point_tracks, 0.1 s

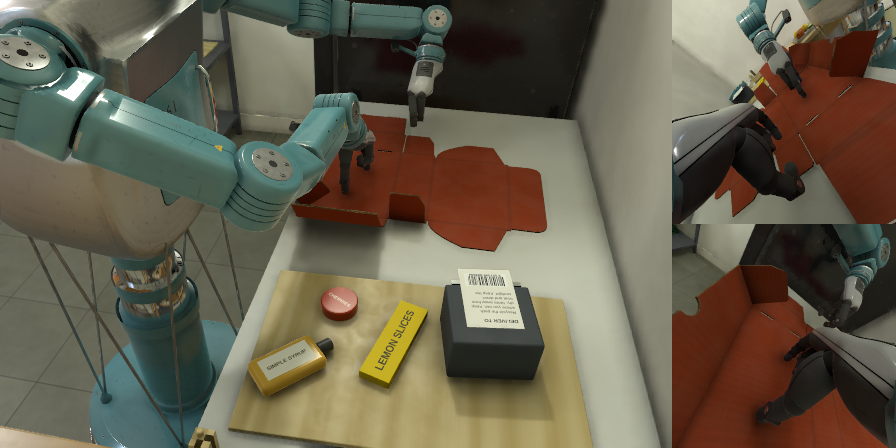R 43 -100 1174, 1 77 63, 49 -55 67, 55, tips 14 -3 124, 14 91 125, 6 44 73. L 177 -224 1285, -3 86 51, 21 -49 85, 26, tips 16 -18 107, 16 -75 108, 6 -44 74. Base. Camera 675, -1 -78 -63
0: (356.3, 122.3, 1.098)
1: (346.9, 183.5, 1.149)
2: (364.2, 165.2, 1.200)
3: (0.014, -0.003, 0.124)
4: (0.014, 0.091, 0.125)
5: (0.006, 0.044, 0.073)
10: (419.3, 69.8, 1.224)
11: (414.6, 119.6, 1.304)
12: (412.7, 126.6, 1.265)
13: (0.016, -0.018, 0.107)
14: (0.016, -0.075, 0.108)
15: (0.006, -0.044, 0.074)
base: (0.000, 0.000, 0.000)

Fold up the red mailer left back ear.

0: (355.9, 129.7, 1.106)
1: (346.8, 189.9, 1.157)
2: (363.2, 172.5, 1.205)
3: (0.015, 0.002, 0.124)
4: (0.015, 0.092, 0.125)
5: (0.006, 0.044, 0.072)
10: (420.5, 79.0, 1.237)
11: (416.2, 127.5, 1.319)
12: (414.4, 135.0, 1.280)
14: (0.016, -0.076, 0.108)
